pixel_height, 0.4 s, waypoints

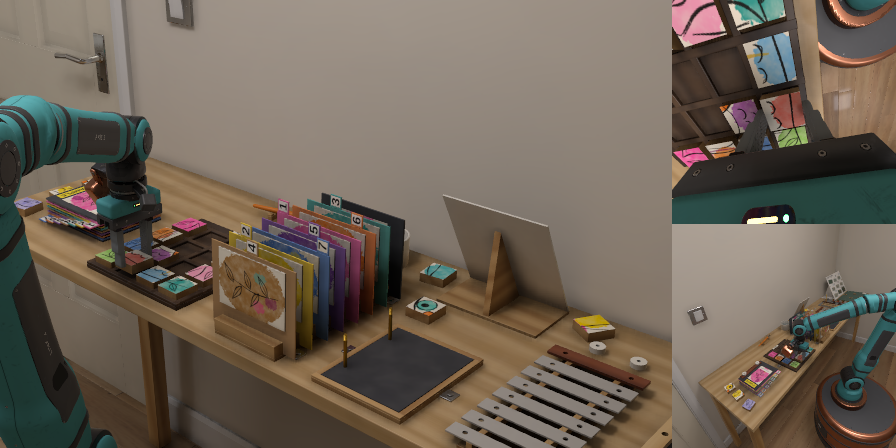R -373 772 1615, -1 100 -1, -67 -1 -75, 49. Camera 817, 0 40 92, 100 0 0

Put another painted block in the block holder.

R132259034501500499490
